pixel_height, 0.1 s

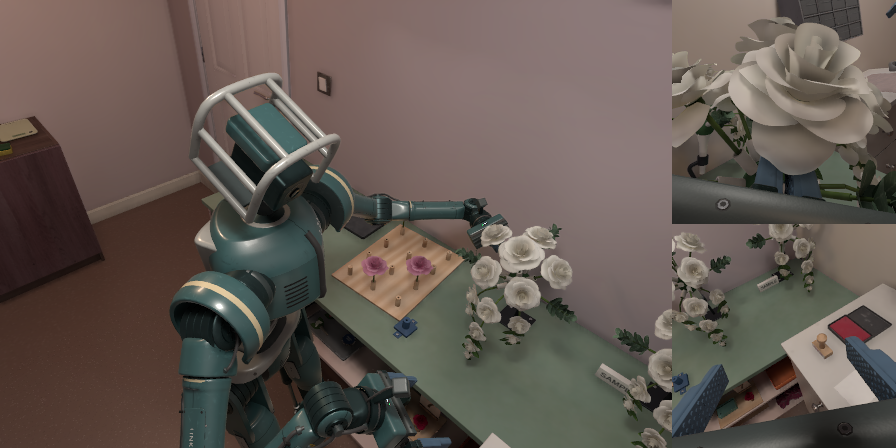R 170 734 418, 81 51 28, 33 0 -94, 110. L 487 824 945, 18 -2 -98, -85 49 -17, 4. Base. Camera 1147, 1 61 79, 100 -2 0

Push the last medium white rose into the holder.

R424410412 L504254314500500500496 B500500500
